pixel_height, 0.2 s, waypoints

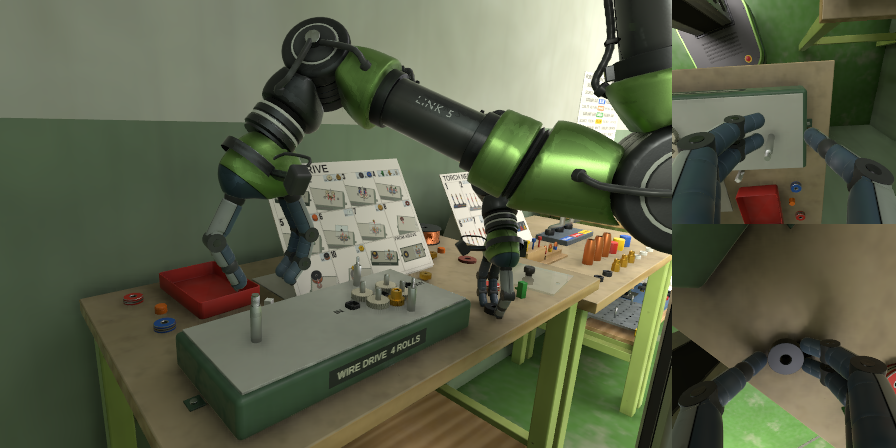R 320 343 761, 0 100 0, -1 0 100, 33, tips 0 -26 146, 12 24 147, -12 25 147. L -77 168 445, 0 100 0, -86 0 -52, 39, tips 0 29 145, 12 -28 147, -12 -28 147. Base. Camera 360, 1 24 97, 100 -3 0

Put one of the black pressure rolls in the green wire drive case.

R493304016500500500481t500505500i500494500m500497500 L262271193500500500501t500500501i500500500m500500500 B500500500
